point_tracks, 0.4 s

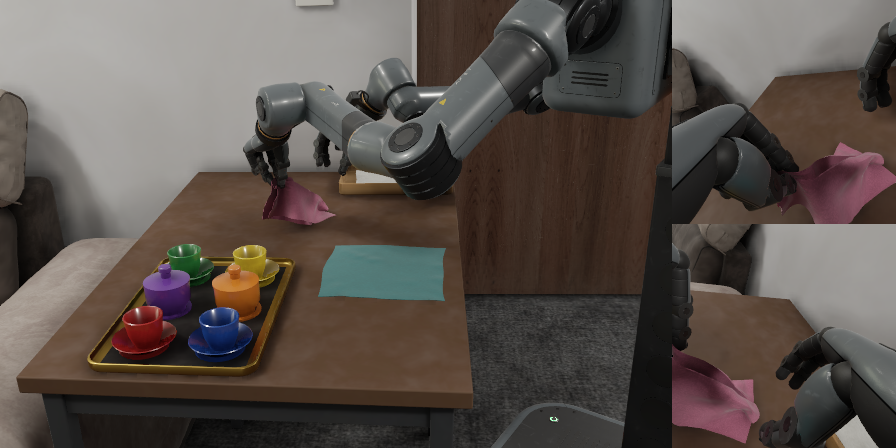R -6 -126 1552, -19 95 26, -63 -32 71, 48, tips 17 15 124, 26 78 124, 6 79 124, -13 40 67. L -113 -89 1474, 19 82 54, 63 32 -71, 0, tips 15 -39 123, 24 -52 125, 6 -56 122, -14 -43 56. Base. Camera 584, -4 -92 -38
0: (343.0, 105.7, 1.520)
1: (342.3, 167.0, 1.528)
2: (322.1, 158.4, 1.576)
3: (0.017, 0.015, 0.124)
4: (0.026, 0.078, 0.124)
5: (0.006, 0.079, 0.124)
6: (-0.013, 0.040, 0.067)
10: (263.1, 124.3, 1.409)
11: (280.9, 179.6, 1.467)
12: (275.1, 176.8, 1.481)
13: (0.015, -0.039, 0.123)
14: (0.024, -0.052, 0.125)
15: (0.006, -0.056, 0.122)
16: (-0.014, -0.043, 0.056)
base: (0.000, 0.000, 0.000)

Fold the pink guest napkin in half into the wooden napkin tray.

0: (347.0, 107.9, 1.529)
1: (347.4, 168.8, 1.538)
2: (327.2, 160.3, 1.586)
4: (0.026, 0.079, 0.125)
10: (270.2, 119.5, 1.415)
11: (287.5, 174.6, 1.474)
12: (281.7, 171.7, 1.488)
13: (0.020, -0.061, 0.114)
14: (0.023, -0.036, 0.118)
15: (0.006, -0.051, 0.120)
16: (-0.013, -0.043, 0.056)
